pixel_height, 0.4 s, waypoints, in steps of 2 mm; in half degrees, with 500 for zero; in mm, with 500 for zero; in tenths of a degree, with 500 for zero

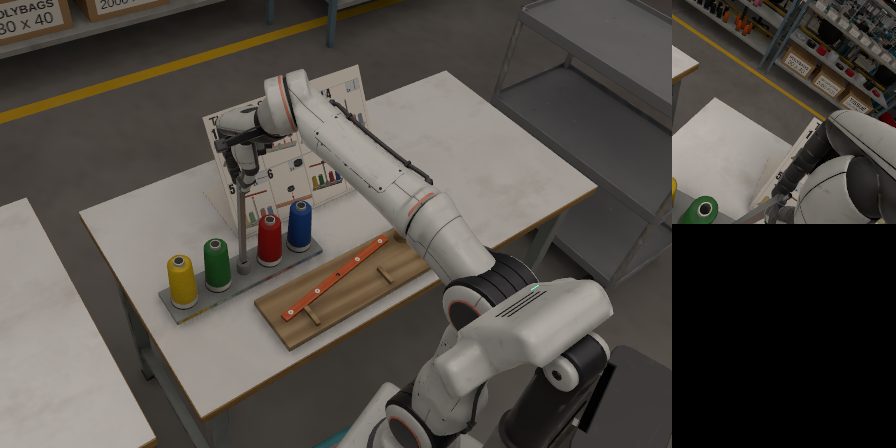R -114 835 854, -2 100 -3, -54 1 84, 0, tips 21 49 176, 23 76 178, 9 64 89, -14 61 79, -31 60 72. Base. Camera 1890, 6 74 67, 100 -8 0

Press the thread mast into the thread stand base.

R240178527t506528490i506472487m500500500r500500499l501500500 B500500500
